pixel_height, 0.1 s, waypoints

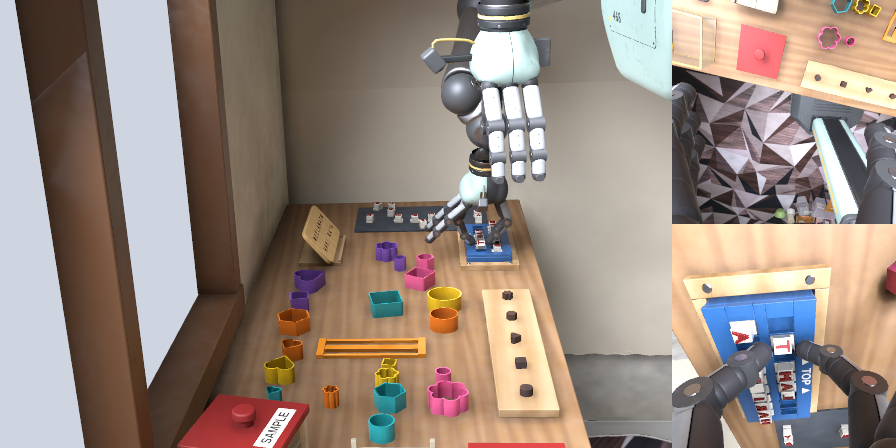R 250 677 1795, -3 99 16, -100 -4 8, 19, tips 0 -19 145, 23 100 131, 0 17 147, -23 100 131. L 183 317 1127, 0 100 0, -8 0 100, 126, tips 0 76 145, 23 -74 147, 0 -74 147, -23 -74 147. Base. Camera 726, -2 33 94, 100 5 0

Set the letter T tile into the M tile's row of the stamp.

R479237048509500500499t500500500i500502498m500500500r500502498 L501151408500500500500 B500500500
